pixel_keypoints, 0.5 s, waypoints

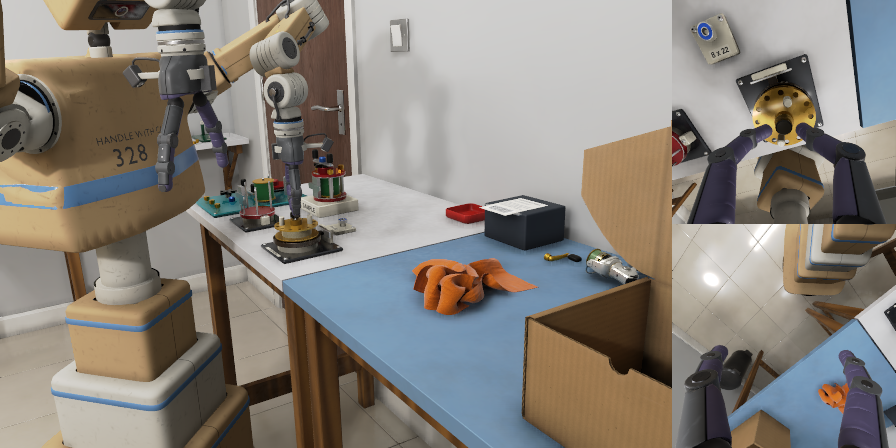R -189 -76 816, 5 96 29, 31 -29 91, 126, tips 0 -74 146, 0 74 147. L -86 -36 1247, 5 96 29, 20 28 -94, 27, tips 0 22 146, 0 -21 147. Base. Camera 1236, -5 -96 -29

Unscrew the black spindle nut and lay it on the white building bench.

R350280500 L454390502448480504467471498t500499500i500501500 B500500500
